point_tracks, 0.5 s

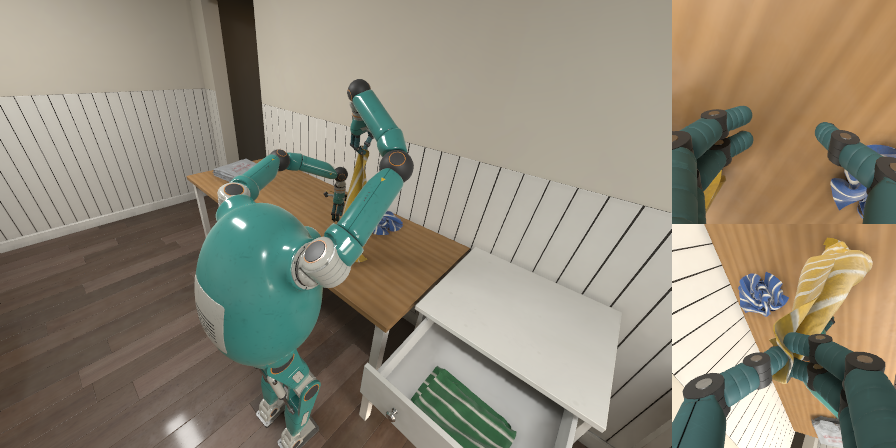R 107 -289 1077, 15 55 82, -80 56 -23, 0, tips 0 -6 142, 12 8 145, -12 7 145. L 14 -39 1468, -3 85 53, 34 -49 80, 50, tips 0 34 145, 12 -33 147, -12 -33 147. Base. Camera 1666, 5 -85 -52
0: (360.6, 121.4, 0.978)
1: (364.8, 146.6, 1.079)
2: (360.8, 149.1, 1.074)
3: (0.000, -0.006, 0.142)
4: (0.012, 0.008, 0.145)
5: (-0.012, 0.007, 0.145)
10: (338.6, 194.9, 1.405)
11: (339.9, 212.4, 1.497)
12: (335.4, 218.7, 1.440)
13: (0.000, 0.034, 0.145)
14: (0.012, -0.033, 0.147)
15: (-0.012, -0.033, 0.147)
base: (0.000, 0.000, 0.000)

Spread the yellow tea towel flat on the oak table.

0: (365.5, 130.0, 0.975)
1: (369.2, 154.9, 1.075)
2: (365.2, 157.5, 1.070)
3: (0.000, 0.000, 0.140)
4: (0.012, 0.002, 0.142)
5: (-0.012, 0.002, 0.142)
10: (338.5, 194.9, 1.405)
11: (339.8, 212.4, 1.496)
12: (335.4, 218.7, 1.440)
